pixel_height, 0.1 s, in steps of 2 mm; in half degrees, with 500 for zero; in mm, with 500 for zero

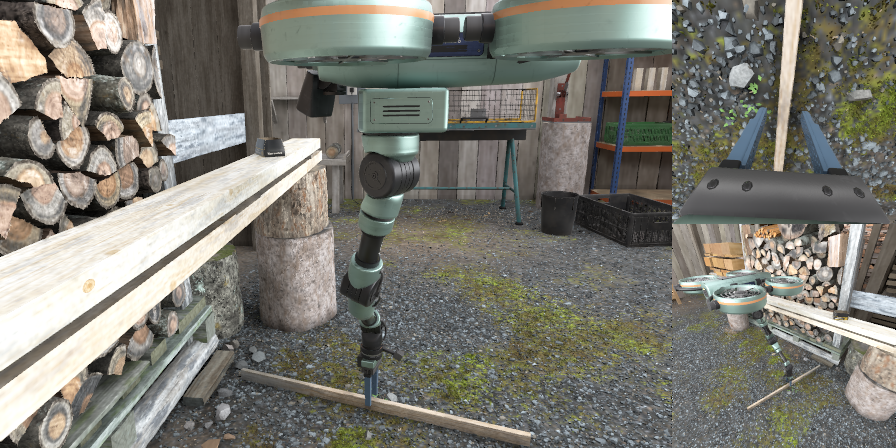R 93 875 1291, -1 100 -1, -39 -1 -92, 50. Camera 919, 0 25 97, 100 2 0

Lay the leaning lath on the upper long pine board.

R370399015501500499500
